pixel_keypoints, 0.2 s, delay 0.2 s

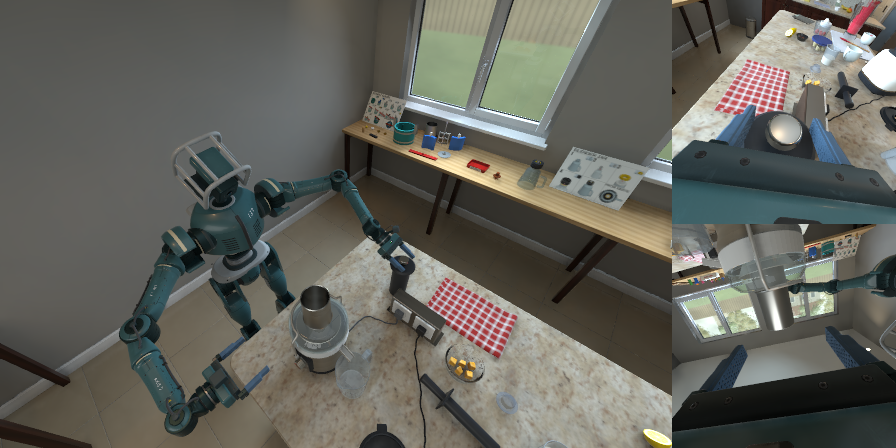R -239 376 800, 68 -52 52, -73 -45 51, 110. L 296 160 1173, 70 71 -10, -63 55 -55, 76. Base. Camera 1161, -3 -72 -69

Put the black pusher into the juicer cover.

R378746500 L549525499566561510572550489 B500500500
